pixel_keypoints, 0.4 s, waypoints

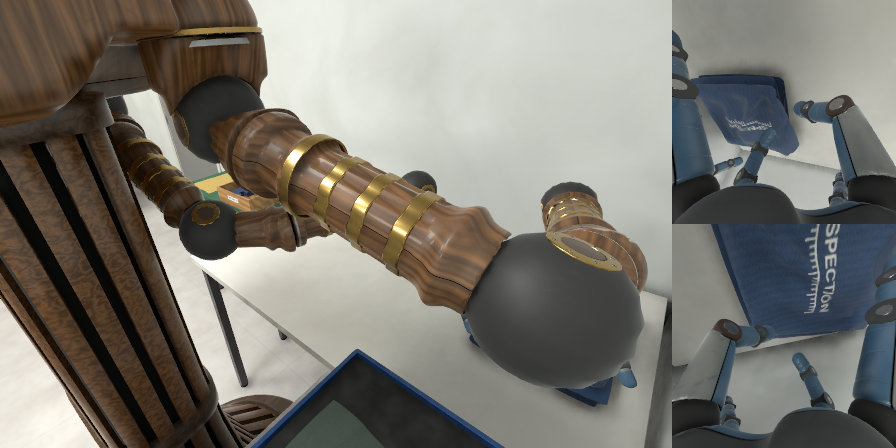R 501 203 686, 37 83 42, 93 -29 -24, 44, tips 0 -32 179, 145 0 159, 0 32 179, -146 0 157. L 295 156 811, 44 81 39, -89 35 28, 45, tips 0 32 179, 146 0 158, 0 -32 179, -146 0 157. Base. Camera 694, -8 -88 -47

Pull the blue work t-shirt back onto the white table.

R725646478715713480750696487t500500500i501500498m500500500r501500500 L625582491625644492656631489t500500500i500500500m500500500r499500500 B500500500
